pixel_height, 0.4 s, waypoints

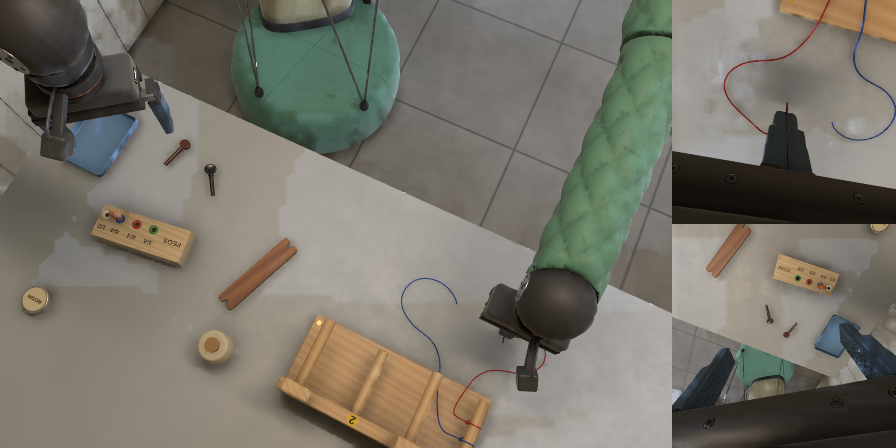R -275 664 342, 0 100 0, -98 0 -19, 110. L 248 902 133, 0 100 0, -89 0 45, 0. Camera 974, -1 95 32, 100 1 0

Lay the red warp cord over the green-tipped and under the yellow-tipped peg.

R117130310500500500500 L516323236500552500501
